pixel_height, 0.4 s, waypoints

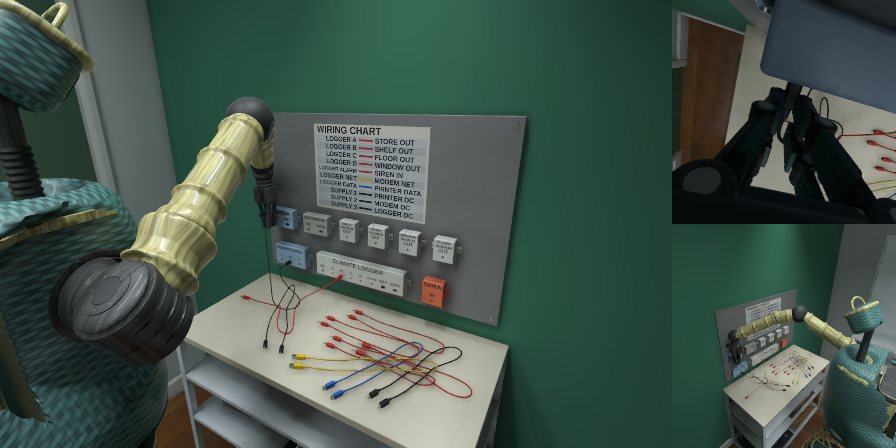R -272 481 1391, 3 100 3, 84 -1 -54, 12. Camera 766, -1 34 94, 100 2 0

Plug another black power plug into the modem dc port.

R270221284501500499488
